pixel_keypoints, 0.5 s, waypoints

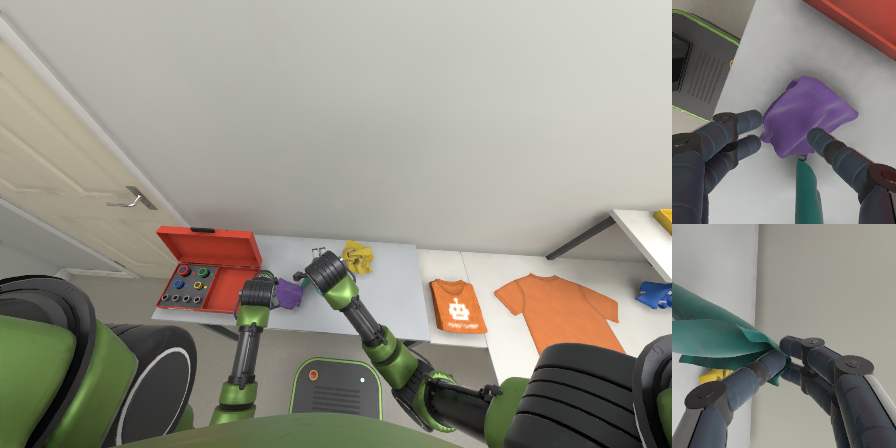R -56 104 742, -19 -31 93, -12 -93 -34, 0, tips 0 -8 145, 12 5 147, -12 2 146. L -227 264 821, 2 58 81, -31 -77 56, 37, tips 0 28 146, 12 -26 147, -12 -26 146. Base. Camera 941, 0 -59 -81

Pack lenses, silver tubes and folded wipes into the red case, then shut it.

R487574498483551501482539496t500521489i500482491m500484492 L443620446449605468463628478t500509500i500490500m500490500 B500500500
